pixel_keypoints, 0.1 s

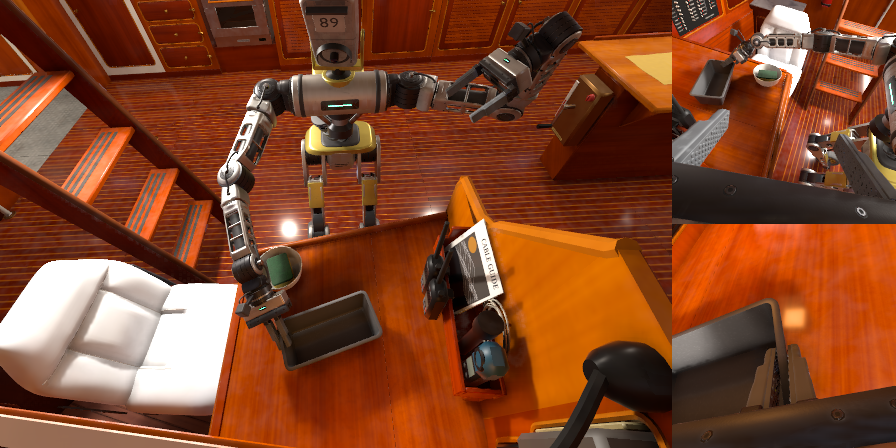R -132 301 765, 43 90 3, -90 43 6, 10. L 290 -277 688, -78 52 36, -20 -74 64, 110. Camera 1617, -4 -59 -81

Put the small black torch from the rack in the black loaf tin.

R425614497459668498438684498 L677262500
